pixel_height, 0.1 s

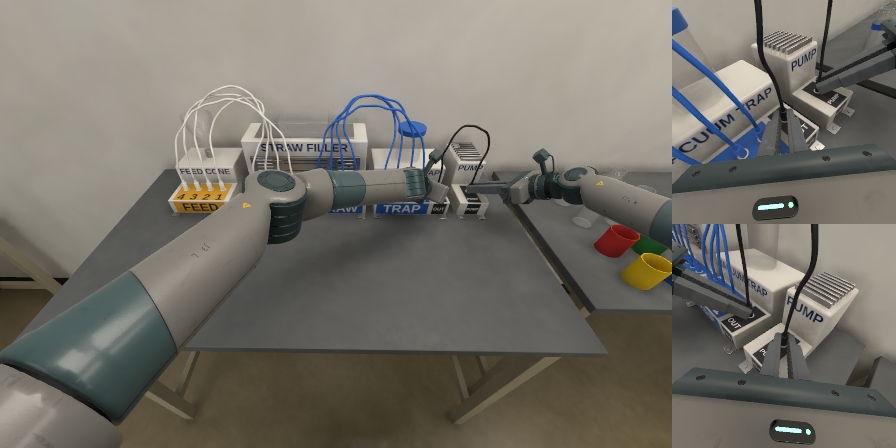R 428 500 689, -53 52 68, 79 0 62, 12. L 312 502 691, 55 51 66, 77 0 -64, 12. Base. Camera 569, 0 69 72, 100 0 0

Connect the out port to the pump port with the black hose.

R472187069500500500488 L435187068501500499488 B500500500
